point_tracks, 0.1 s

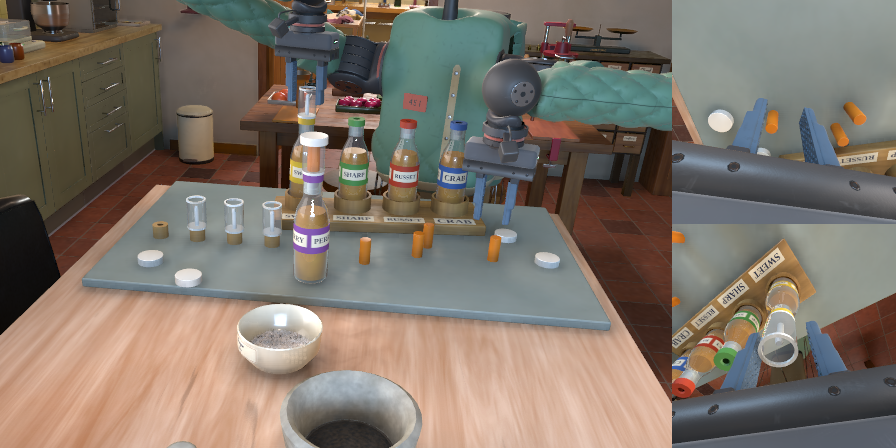R -58 -244 1218, -4 92 40, -93 -19 32, 47. L 260 -17 1060, -4 92 40, -92 -19 33, 36. Base. Camera 1449, 4 -92 -40
0: (306.5, 30.3, 1.171)
1: (321.0, 97.6, 1.208)
2: (289.0, 93.3, 1.229)
10: (501.9, 143.1, 1.012)
11: (474.6, 209.9, 1.069)
12: (508.5, 216.0, 1.050)
base: (0.000, 0.000, 0.000)

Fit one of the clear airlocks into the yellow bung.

0: (306.6, 30.6, 1.171)
1: (322.3, 98.0, 1.207)
2: (287.9, 93.5, 1.231)
10: (502.1, 142.6, 1.012)
11: (474.7, 209.5, 1.069)
12: (508.7, 215.5, 1.050)
